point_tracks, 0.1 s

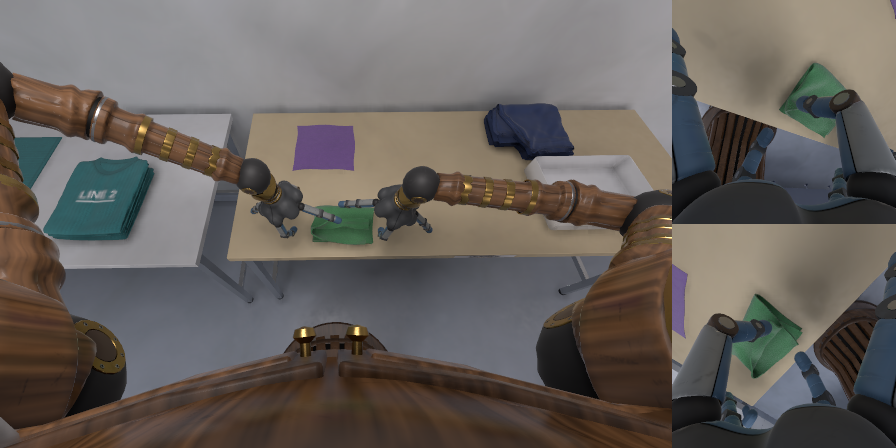R 156 -18 876, -12 25 96, -26 93 -27, 55, tips 0 -37 179, 146 0 157, 0 38 179, -146 0 158. L -130 -22 881, 21 31 93, 18 -95 27, 56, tips 0 38 179, 146 0 157, 0 -38 179, -146 0 158. Base. Camera 1704, 0 -47 -89
0: (395.7, 206.2, 0.761)
1: (385.6, 207.0, 0.886)
2: (380.8, 228.4, 0.866)
3: (0.000, -0.037, 0.179)
4: (0.146, 0.000, 0.157)
5: (0.000, 0.038, 0.179)
6: (-0.146, 0.000, 0.158)
10: (280.2, 202.4, 0.770)
11: (297.5, 205.5, 0.891)
12: (292.3, 227.4, 0.870)
13: (0.000, 0.038, 0.179)
14: (0.146, 0.000, 0.157)
15: (0.000, -0.038, 0.179)
16: (-0.146, 0.000, 0.158)
base: (0.000, 0.000, 0.000)

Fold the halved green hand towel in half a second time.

0: (395.8, 206.5, 0.762)
1: (385.9, 207.4, 0.887)
2: (381.3, 228.9, 0.867)
10: (279.9, 202.6, 0.770)
11: (296.9, 205.9, 0.892)
12: (291.8, 227.7, 0.871)
14: (0.145, 0.000, 0.157)
